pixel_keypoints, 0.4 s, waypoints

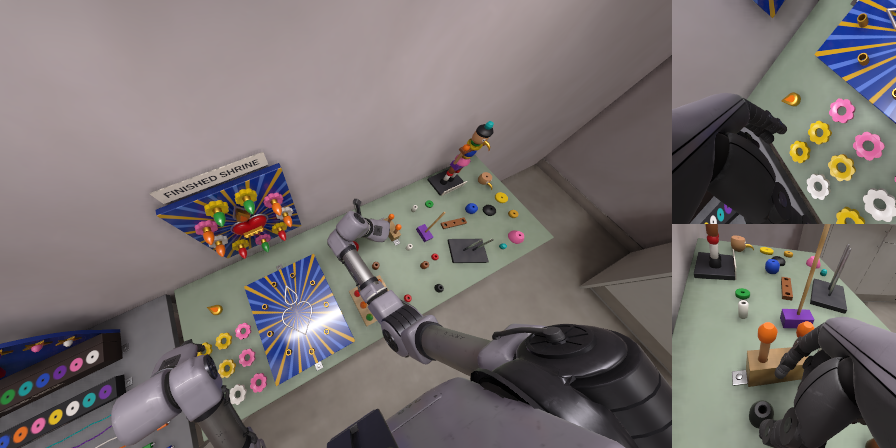R 154 10 879, 0 4 100, 99 12 0, 27, tips 15 18 124, 23 76 125, 5 44 75, -11 40 66, -27 38 59. L -345 371 558, -8 76 64, 42 61 -67, 96, tips 15 12 123, 26 -105 124, 5 -106 125, -16 -106 122, -40 -102 103. Base. Head -28 66. Camera 887, 0 -41 -91

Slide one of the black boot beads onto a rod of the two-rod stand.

R535499540529498537540505530t500500500i500501501m500500500r500500500l500500501 L344692500t500500500 B500500500
